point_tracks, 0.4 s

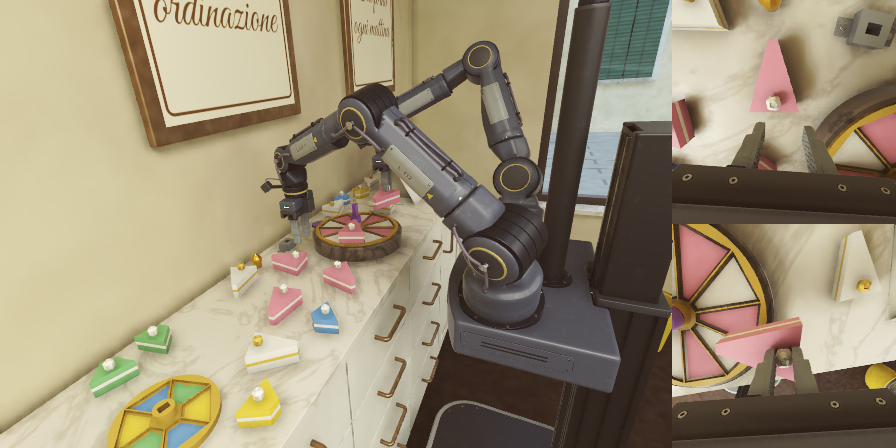R 176 -128 1224, 12 89 43, 51 -43 74, 18. L -97 33 1014, 9 92 38, 39 -39 84, 42. Base. Camera 516, -8 -92 -38
0: (384.2, 151.2, 1.172)
1: (384.1, 187.5, 1.210)
2: (388.5, 183.6, 1.238)
10: (295.3, 194.4, 0.968)
11: (305.8, 230.1, 1.040)
12: (295.7, 239.1, 0.989)
base: (0.000, 0.000, 0.000)

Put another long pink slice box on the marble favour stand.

0: (371.1, 156.1, 1.140)
1: (372.0, 192.7, 1.182)
2: (376.9, 189.0, 1.205)
10: (286.7, 198.6, 0.964)
11: (296.9, 234.2, 1.037)
12: (288.0, 243.5, 0.983)
